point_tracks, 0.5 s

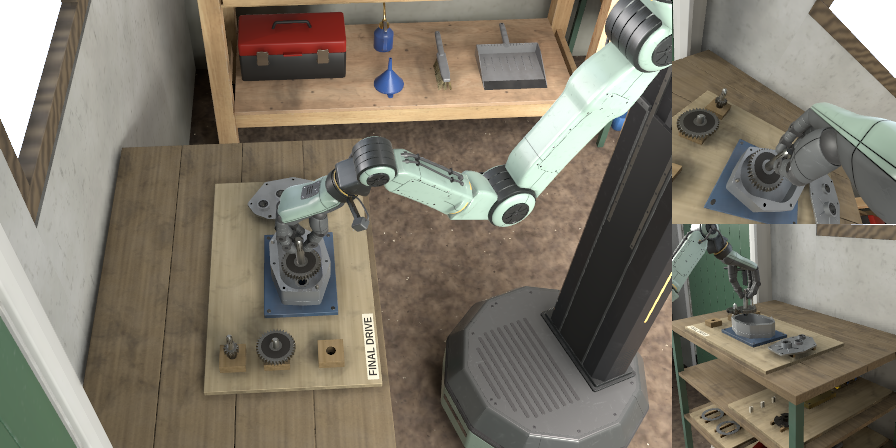R -67 39 1543, -4 64 77, -99 -11 4, 3, tips 20 46 148, 28 73 150, 5 63 149, -16 63 146. Camera 1371, 0 -64 -77
0: (300.9, 202.6, 1.450)
1: (306.4, 244.0, 1.542)
2: (294.5, 242.7, 1.543)
3: (0.020, 0.046, 0.148)
4: (0.028, 0.073, 0.150)
5: (0.005, 0.063, 0.149)
6: (-0.016, 0.063, 0.146)

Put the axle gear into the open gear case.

0: (303.1, 206.9, 1.461)
1: (306.6, 248.1, 1.552)
2: (296.4, 246.8, 1.553)
3: (0.021, 0.066, 0.141)
4: (0.027, 0.055, 0.144)
5: (0.006, 0.060, 0.148)
